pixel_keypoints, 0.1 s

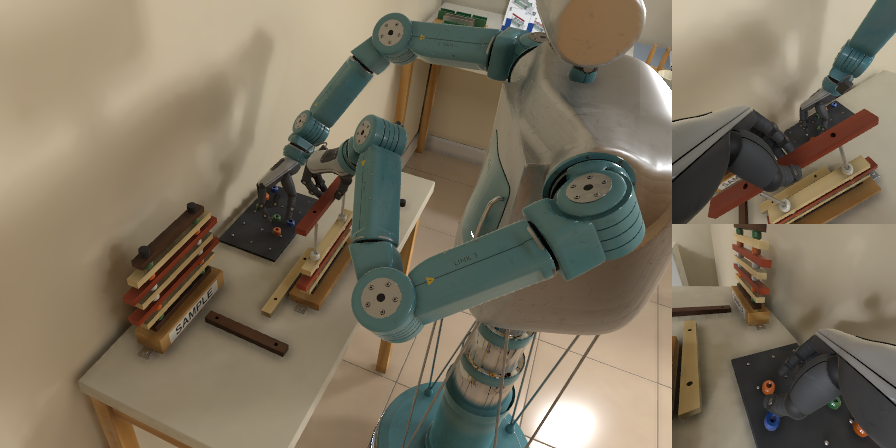R -136 -18 1314, 9 98 20, -96 14 -26, 18, tips 15 23 124, 15 70 126, 6 43 74. L -12 -64 1101, 3 60 80, 92 30 -26, 17, tips 16 -30 124, 22 -62 126, 4 -63 125. Camera 892, 6 -76 -65

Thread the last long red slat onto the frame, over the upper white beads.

R436411500449486499435489501t500500500i501499500m500500500 L491389506499454507489449504t502487496i499510497m500503499
